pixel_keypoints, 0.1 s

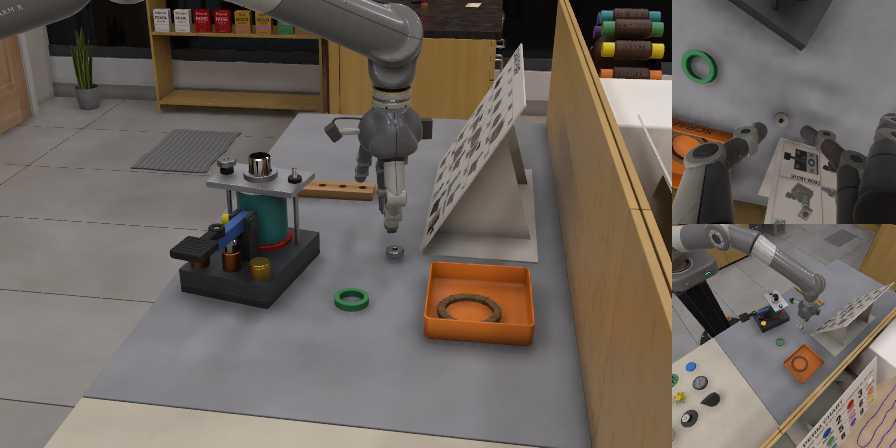R 85 -24 1320, 0 90 44, -10 -43 90, 44, tips 0 -35 176, 30 122 159, 0 33 178, -30 122 159. Base. Camera 625, -2 -91 -42

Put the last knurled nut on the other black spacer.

R558392506561508505553481508t500500500i500503497m500501500r500503497 B500500500
